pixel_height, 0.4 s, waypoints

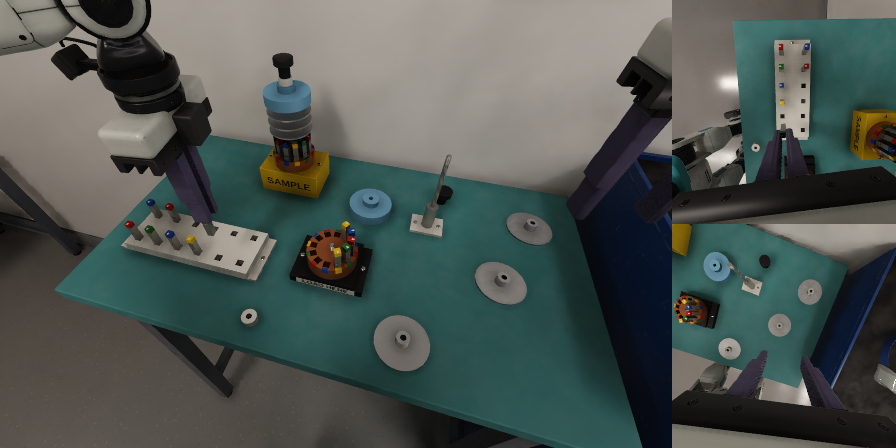R 295 235 233, 0 100 0, 100 0 -8, 60. L -189 325 313, 0 100 0, 14 0 99, 9. Base. Head 5 49. Camera 463, 0 75 66, 100 0 0

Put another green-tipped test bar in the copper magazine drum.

R615205227500500500500 L242189168500398500491 B500500500
